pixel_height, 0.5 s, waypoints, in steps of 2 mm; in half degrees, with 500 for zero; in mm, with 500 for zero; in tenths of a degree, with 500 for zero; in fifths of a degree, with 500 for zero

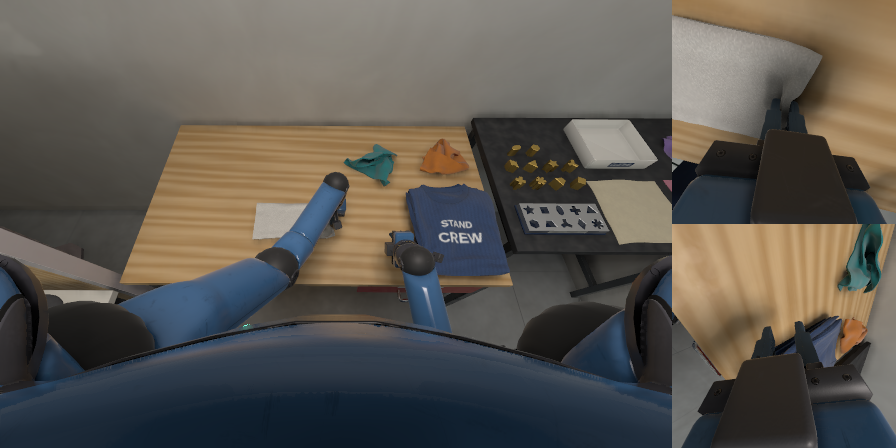R 182 747 322, -1 81 58, -1 -58 81, 31. L -29 847 451, -13 99 0, 99 13 1, 13. Base. Head 0 63. Camera 1663, 0 89 46, 100 0 0

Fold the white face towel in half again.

R393240458 L327218411502500495494 B500500500
